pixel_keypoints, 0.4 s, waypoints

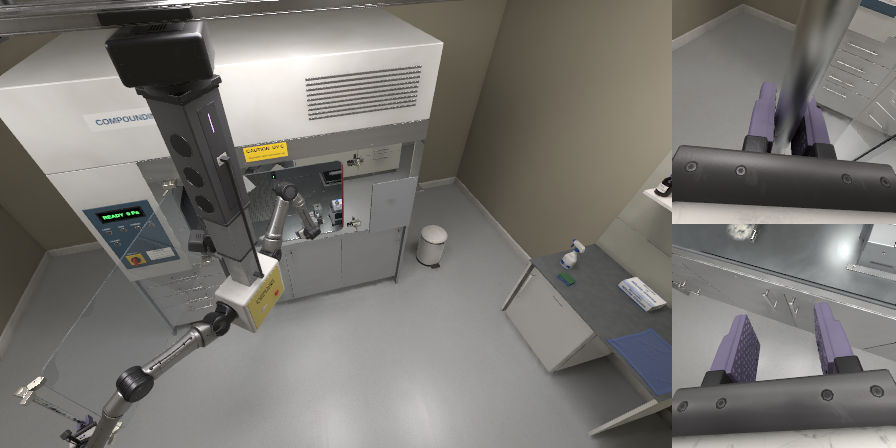R -232 52 2103, -53 1 85, 75 -47 47, 50. L -1051 826 1329, -59 -43 68, 80 -43 42, 17. Base. Camera 1722, -2 -72 -69

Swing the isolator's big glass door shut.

R473511500460514500468506500 L252830502254787500247793504 B486488505
